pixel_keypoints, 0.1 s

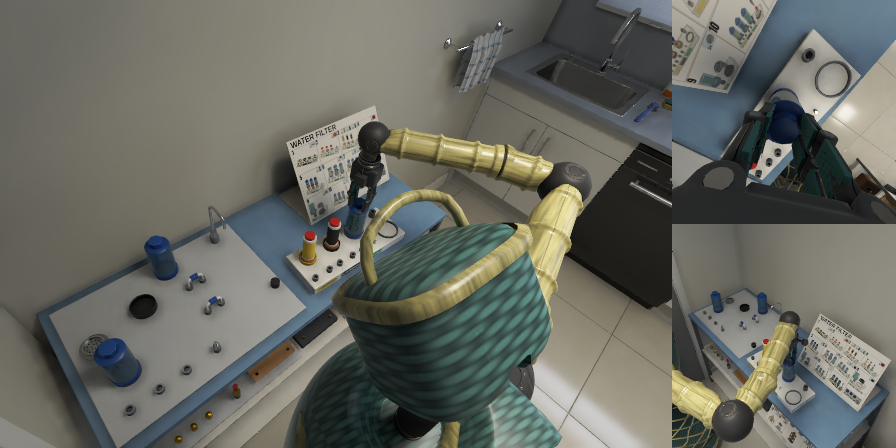R 75 -73 1167, -11 67 73, 87 42 -26, 35. Camera 986, 11 -67 -73

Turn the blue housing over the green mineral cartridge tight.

R530419500514454507531473493
